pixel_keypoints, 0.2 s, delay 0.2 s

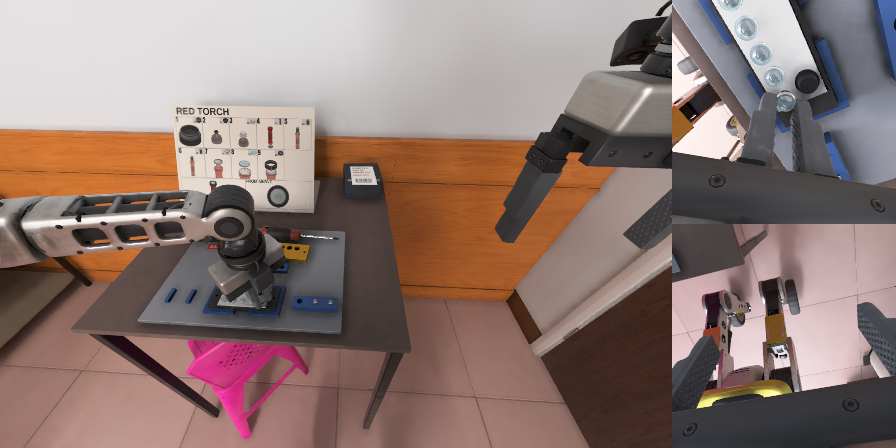R 221 5 220, 0 76 66, 100 4 -5, 110. L -144 143 464, 0 76 65, 68 -48 55, 14. Base. Camera 462, 0 -75 -66

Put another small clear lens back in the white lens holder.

L411550511436599518415624500 B500500500
